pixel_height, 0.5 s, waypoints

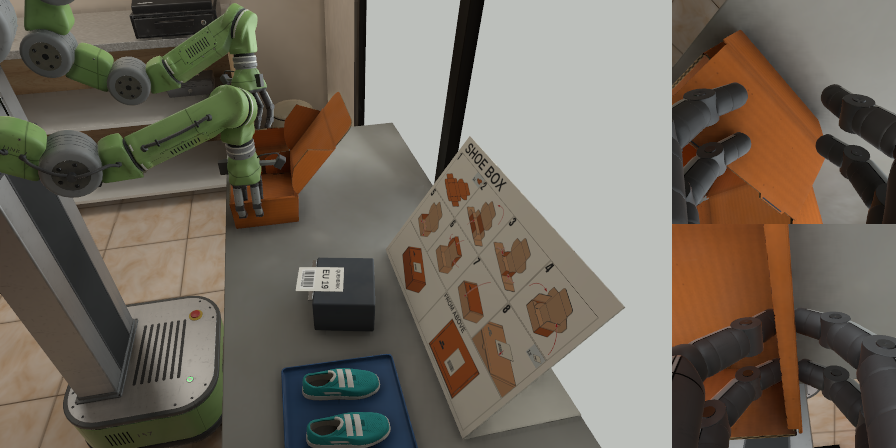R -209 610 810, 1 100 0, 10 0 -100, 3, tips 19 -7 145, 18 11 146, -18 14 144, -18 -5 145. L -233 532 1076, 5 96 -28, 53 21 82, 45, tips 19 30 147, 18 -31 147, -18 -31 147, -18 31 146. Base. Camera 658, -1 63 78, 100 2 0

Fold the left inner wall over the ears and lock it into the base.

R252208047500500500497t500526483i500459471m500473486r500524487 L252134117495460511499t500500500i500500500m500499500r500500500 B500500500
